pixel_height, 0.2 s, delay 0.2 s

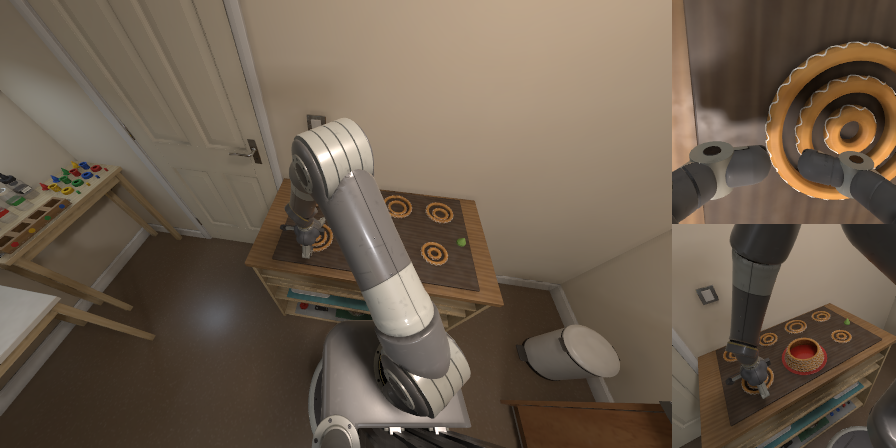R -104 813 513, 2 99 15, 16 -15 98, 18, tips 0 -21 158, 30 125 157, 0 20 160, -30 124 157. Base. Camera 872, 0 79 61, 100 0 0

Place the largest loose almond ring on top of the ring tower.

R311245042500500500500t500500500i500500500m500500500r500499500 B500500500
